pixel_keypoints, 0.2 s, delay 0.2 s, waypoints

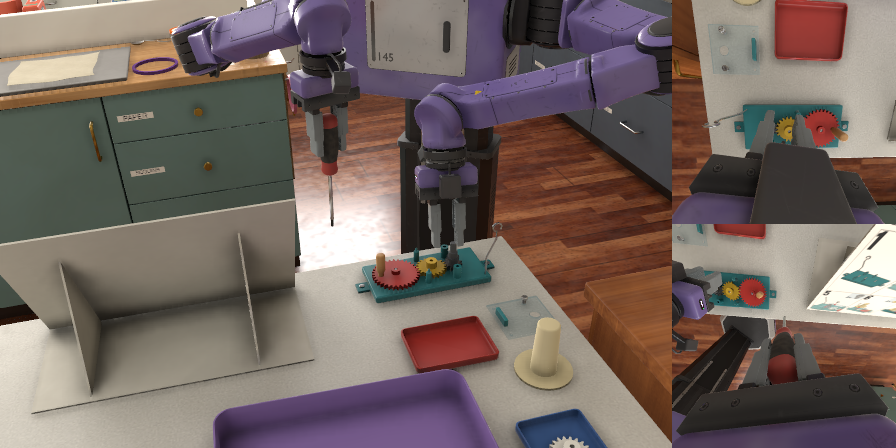R -12 -127 1087, 5 85 52, -88 28 -38, 30. L 187 24 1143, 7 97 25, -100 7 -2, 28. Base. Camera 730, -6 -85 -52

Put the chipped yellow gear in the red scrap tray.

R487271501503375499481384503 L592415540580518532608516530 B500500500
